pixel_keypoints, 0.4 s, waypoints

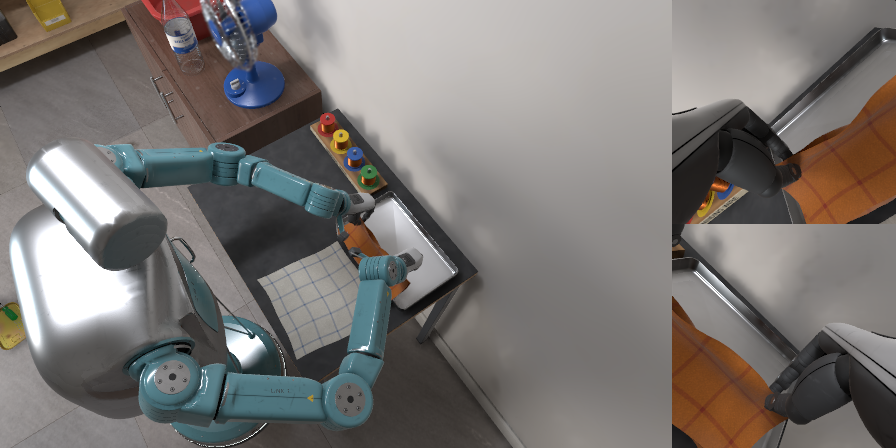R 173 124 1224, 3 45 89, 82 -53 24, 0, tips 14 33 124, 18 46 124, 7 45 63. L 67 -10 1297, 2 45 89, -82 52 -24, 0, tips 16 -39 122, 17 -54 124, 7 -45 63. Base. Camera 1250, -2 -46 -89

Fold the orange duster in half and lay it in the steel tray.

R587535548577566543583560543t502519494i503485493m500500500 L542456544536492540541487540t501487495i502512495m500500501 B500500500
